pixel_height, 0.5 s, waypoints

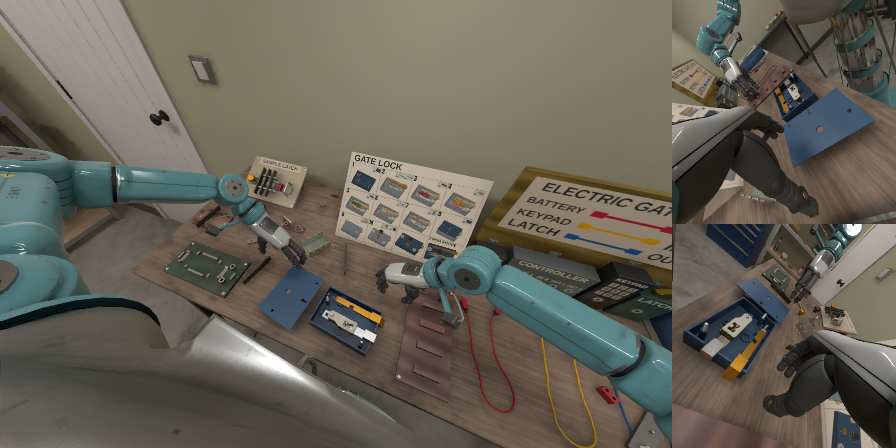R 147 542 247, -1 100 0, -83 0 55, 40, tips 15 18 125, 21 73 125, 4 73 125. L -154 529 347, 0 100 0, -93 0 37, 96, tips 16 13 123, 22 -106 124, 4 -107 126. Base. Camera 620, 0 75 67, 100 0 0

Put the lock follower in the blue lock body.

R428279078500505499484t500508500i500493500m500492500 Lt500500500i500500500m500500500 B500500500
